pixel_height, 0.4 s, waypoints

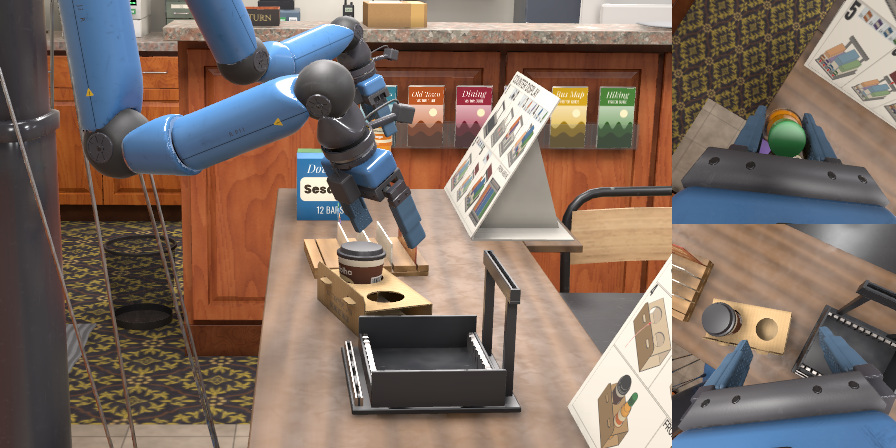R 73 378 1457, 38 87 32, 65 0 -76, 94. L 107 399 2399, 39 91 17, 41 0 -91, 49. Base. Camera 543, 0 25 97, 100 -1 0

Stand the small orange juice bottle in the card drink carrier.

R401235174499494500500 L382126144500500500495 B500500500
